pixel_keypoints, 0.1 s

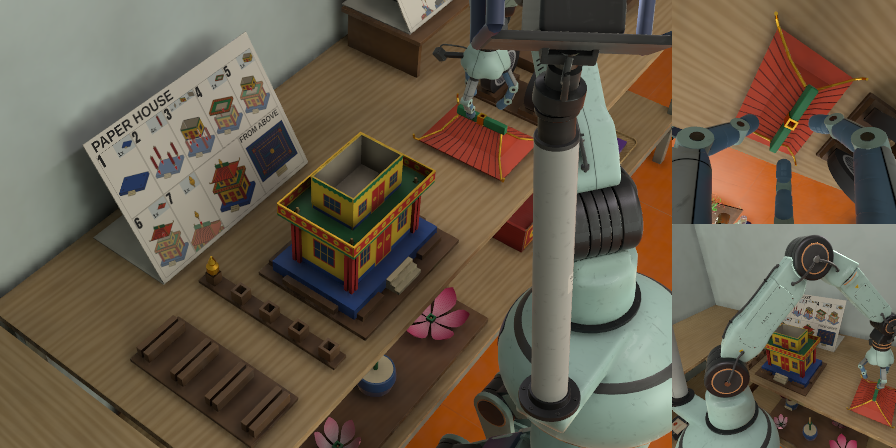R 294 -248 1986, 3 66 75, 61 -61 51, 60, tips 0 -38 147, 33 19 146, -33 19 147. Base. Camera 1394, 0 -69 -72

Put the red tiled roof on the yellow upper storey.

R649255508635337509654308507t500500500i500500500m500500500 B500500500
